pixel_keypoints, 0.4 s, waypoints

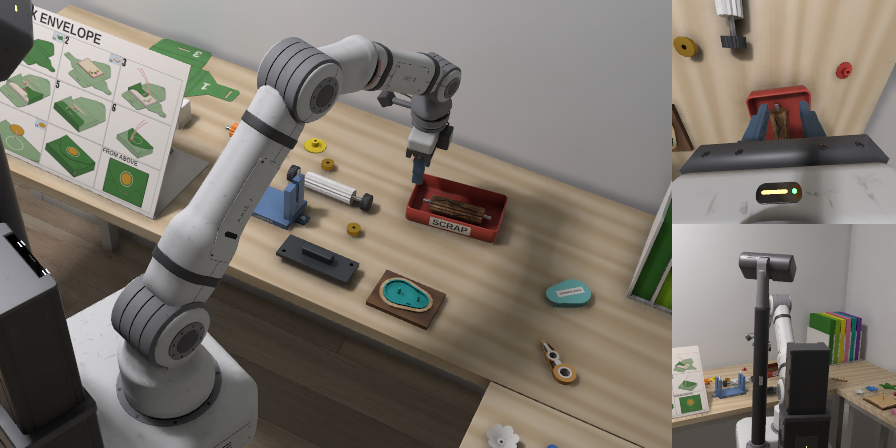R 164 -106 1709, -4 66 75, 34 -70 63, 41. Base. Camera 1205, 6 -71 -70

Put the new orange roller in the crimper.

R516308523505394521517366521 B500500500
